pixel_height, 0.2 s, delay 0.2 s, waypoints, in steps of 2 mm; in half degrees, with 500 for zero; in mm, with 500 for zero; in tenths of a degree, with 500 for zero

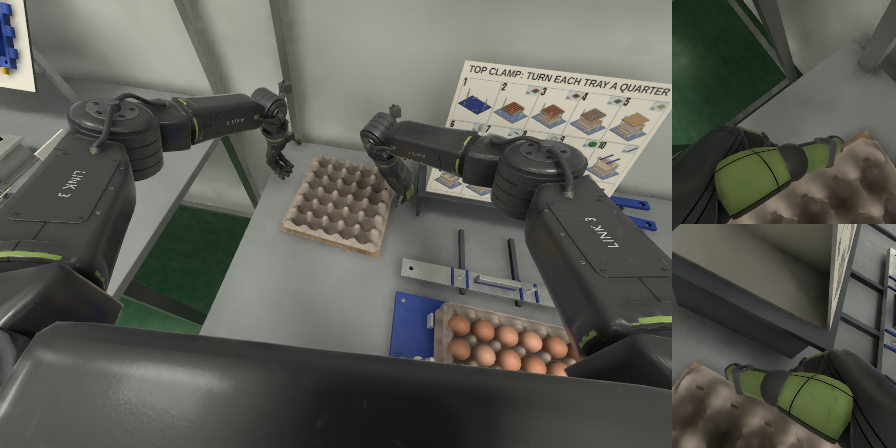R 146 594 470, -24 94 23, 90 30 -30, 23, tips 79 53 100, 21 91 126, 4 91 125, -13 90 121, -33 89 109. L -107 581 545, 60 80 -2, 77 -58 -27, 22, tips 82 -53 98, 21 -91 125, 4 -91 125, -13 -90 121, -33 -89 109. Base. Camera 1412, 0 86 50, 100 0 0

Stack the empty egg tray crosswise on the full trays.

R386188404501500500500i500500500m500499500r500500500l499501500 L299165411501500500499t499500501i500501500r500500500l501499500 B500501500
